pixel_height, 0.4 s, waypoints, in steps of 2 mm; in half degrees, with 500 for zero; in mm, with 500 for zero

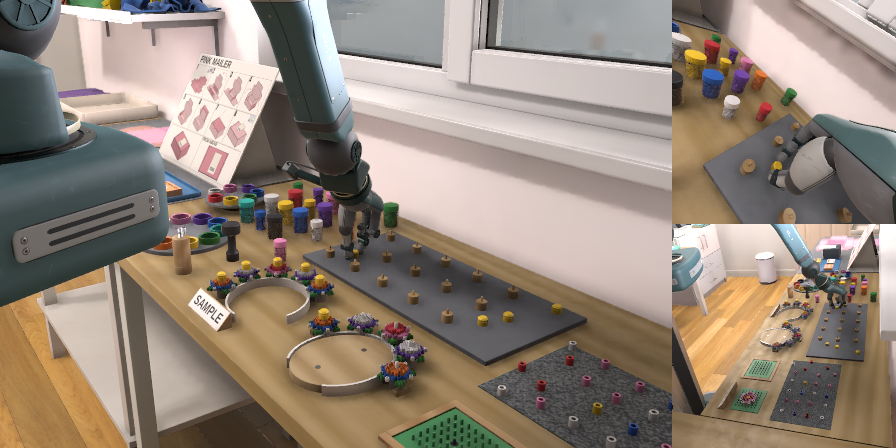R 30 434 1082, -12 99 10, 64 0 77, 5, tips 15 32 124, 16 61 125, 6 43 71. Camera 1207, 0 34 94, 100 1 0

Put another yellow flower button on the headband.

R355249386500500500495t500505499i501494499m500500500
